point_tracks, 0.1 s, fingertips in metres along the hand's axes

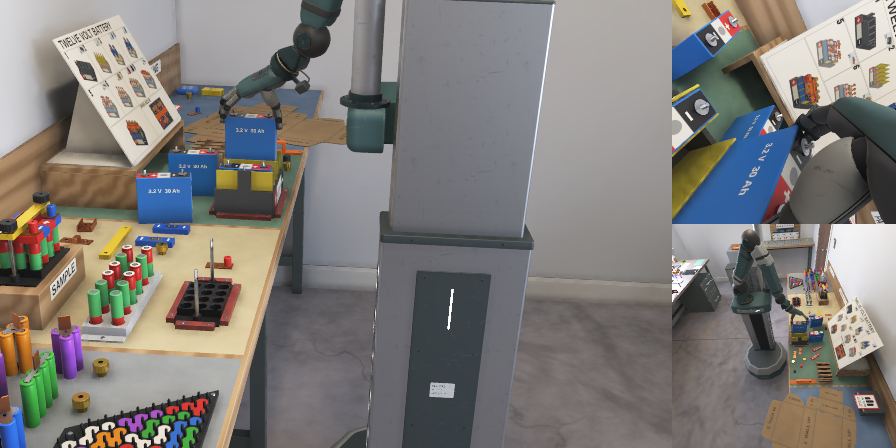R -180 -223 1684, -8 73 67, -100 -9 -2, 96, tips 17 -7 123, 21 113 118, 5 112 123. Base. Camera 1431, 4 -93 -37
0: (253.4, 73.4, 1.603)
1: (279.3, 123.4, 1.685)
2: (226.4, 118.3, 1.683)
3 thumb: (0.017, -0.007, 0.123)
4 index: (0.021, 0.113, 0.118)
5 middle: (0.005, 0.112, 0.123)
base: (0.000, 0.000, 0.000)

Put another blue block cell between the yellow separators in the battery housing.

0: (253.7, 72.2, 1.602)
1: (278.1, 122.2, 1.684)
2: (227.9, 117.3, 1.682)
3 thumb: (0.013, 0.029, 0.123)
4 index: (0.022, 0.083, 0.124)
5 middle: (0.004, 0.088, 0.124)
